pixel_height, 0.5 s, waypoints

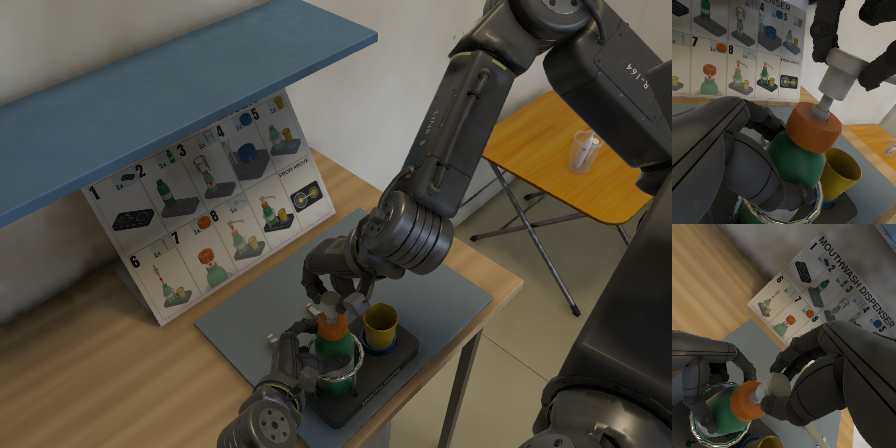R -22 571 439, -1 100 1, -78 -2 63, 21, tips 13 22 105, 21 54 106, 6 56 106, -8 34 49, -18 34 44. L -25 671 436, 73 47 49, 55 1 -83, 48, tips 14 -8 105, 20 -69 105, 6 -69 105, -9 -36 47, -18 -35 43. Base. Camera 800, -2 70 71, 100 3 0

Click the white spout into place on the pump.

R329298230500500500485t500517495i498491497m500491497r500501498l500501498 L330342133500500500504t500502500i500498500m500498500r500500500l500500500 B500500500
